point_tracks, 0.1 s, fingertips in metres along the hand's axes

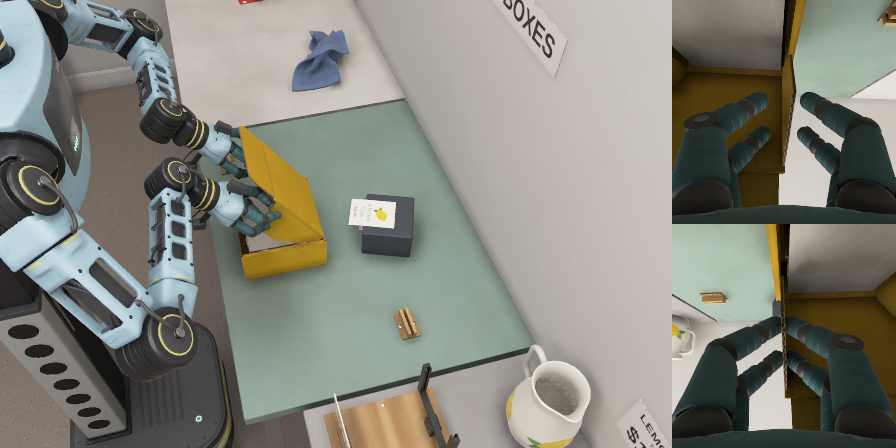R -133 -13 1199, 72 28 63, -23 -77 60, 0, tips 19 -7 130, 19 7 130, -19 7 130, -19 -6 131. L -175 -140 1302, 72 27 64, -29 -73 62, 26, tips 19 22 131, 19 -21 131, -19 -21 131, -19 21 131. Base. Camera 1107, 0 -63 -78
0: (216.9, 198.1, 1.123)
1: (268.9, 220.2, 1.193)
2: (267.3, 212.5, 1.205)
3 thumb: (0.019, -0.007, 0.130)
4 index: (0.019, 0.007, 0.130)
5 middle: (-0.019, 0.007, 0.130)
6 ring: (-0.019, -0.006, 0.131)
10: (206.1, 138.4, 1.225)
11: (251.5, 151.2, 1.316)
12: (255.9, 165.5, 1.288)
13 thumb: (0.019, 0.022, 0.131)
14 index: (0.019, -0.021, 0.131)
15 middle: (-0.019, -0.021, 0.131)
16 ring: (-0.019, 0.021, 0.131)
base: (0.000, 0.000, 0.000)

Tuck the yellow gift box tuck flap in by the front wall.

0: (217.6, 198.3, 1.125)
1: (269.5, 220.4, 1.195)
2: (267.8, 212.8, 1.207)
3 thumb: (0.018, 0.002, 0.125)
4 index: (0.019, -0.007, 0.123)
5 middle: (-0.019, -0.007, 0.123)
6 ring: (-0.019, 0.009, 0.123)
10: (198.7, 135.4, 1.214)
11: (244.8, 148.7, 1.306)
12: (249.0, 163.1, 1.277)
13 thumb: (0.019, 0.021, 0.131)
